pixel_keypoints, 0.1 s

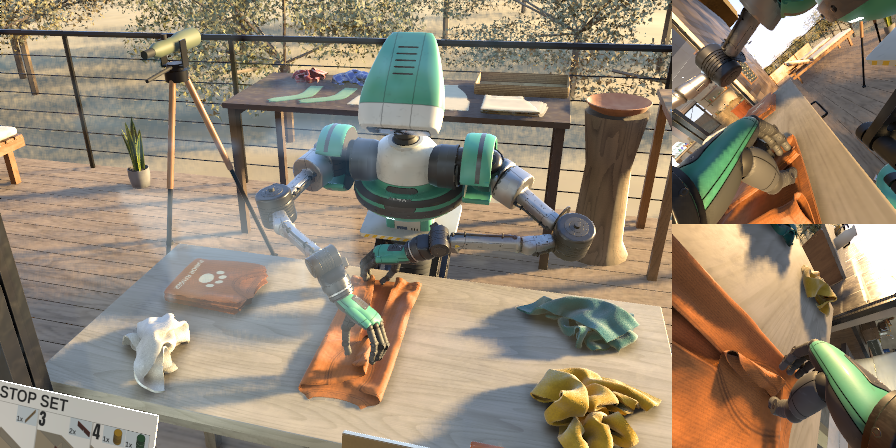R 56 284 1412, -11 97 21, 96 16 -24, 44, tips 15 17 124, 21 76 126, 4 77 125, -13 77 122, -28 79 109. L 108 142 1735, -32 78 54, 89 44 -10, 26, tips 15 -26 124, 21 -67 125, 4 -68 125, -13 -68 121, -28 -70 109. Base. Camera 1733, -4 -89 -45

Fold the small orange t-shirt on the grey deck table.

R525615506511690504536695503t500500500i500500500r500500500l500500501 L553524501549582498533574500t500501501i500500500m500499500r500500500l500500500 B500500500
